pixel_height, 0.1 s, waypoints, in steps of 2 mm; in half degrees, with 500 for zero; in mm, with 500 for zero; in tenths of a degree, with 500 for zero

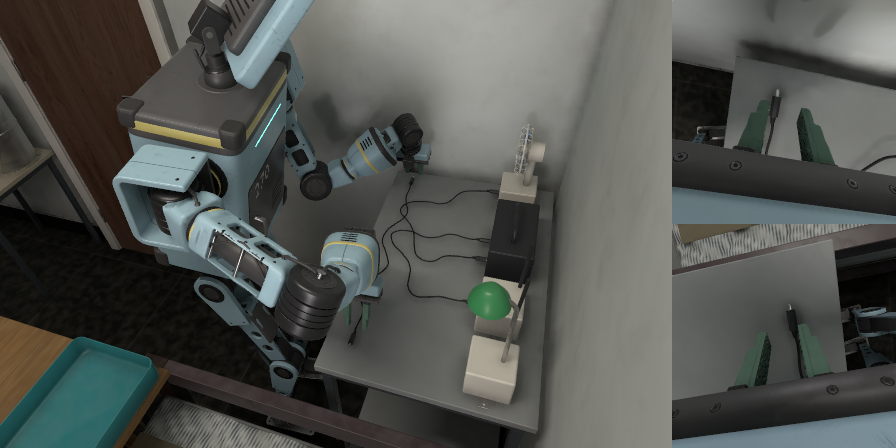R -41 958 676, -9 94 -33, -95 1 30, 32. L 164 960 1253, 14 94 32, 93 -2 -37, 32. Base. Camera 1818, -6 68 73, 100 9 0

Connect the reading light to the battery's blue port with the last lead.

R352326424500502501500 L412171424500498500500 B501500500
